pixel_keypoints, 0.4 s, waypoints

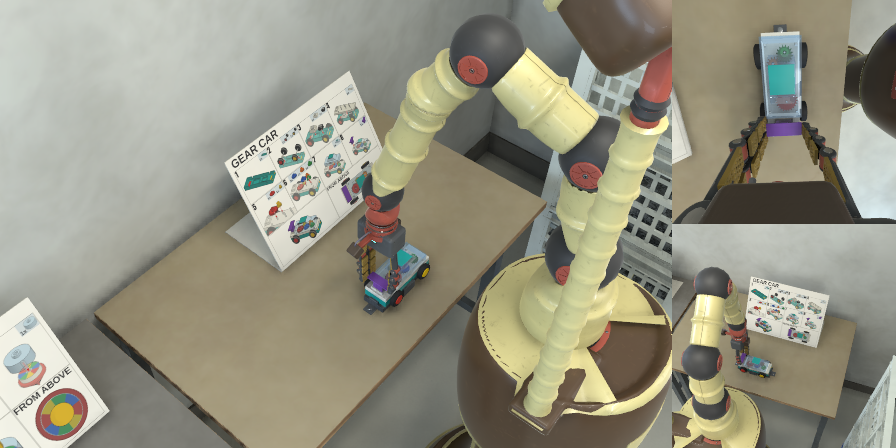R 95 118 1702, 2 66 75, 76 48 -44, 54. Base. Camera 1446, -1 -66 -75

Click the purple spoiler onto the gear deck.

R544530504531571502554594505 B500500500
